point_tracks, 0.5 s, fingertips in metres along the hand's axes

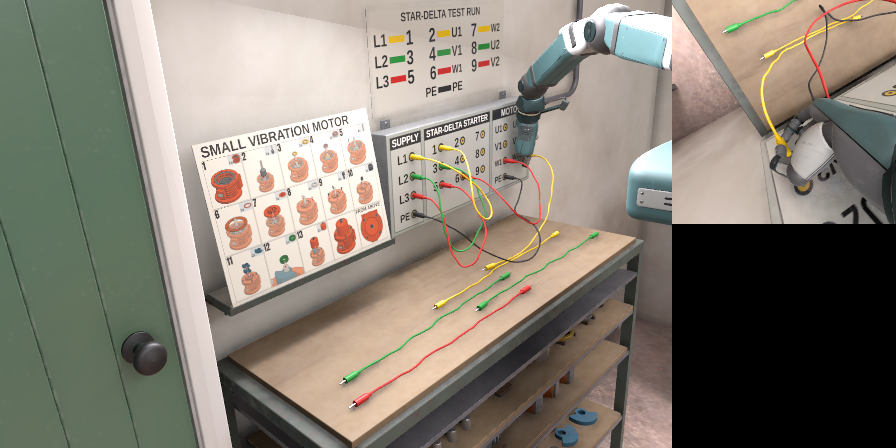R 570 -200 1637, 34 32 89, -37 91 -19, 1, tips 18 35 107, 19 56 108, 7 45 63. Camera 1472, -9 -94 -33
0: (526.2, 137.0, 1.531)
1: (528.5, 152.4, 1.639)
2: (526.3, 158.7, 1.635)
3 thumb: (0.018, 0.035, 0.107)
4 index: (0.019, 0.056, 0.108)
5 middle: (0.007, 0.045, 0.063)

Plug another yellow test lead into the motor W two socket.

0: (523.6, 136.4, 1.538)
1: (525.8, 152.0, 1.646)
2: (523.7, 157.9, 1.642)
3 thumb: (0.021, 0.060, 0.089)
4 index: (0.025, 0.033, 0.088)
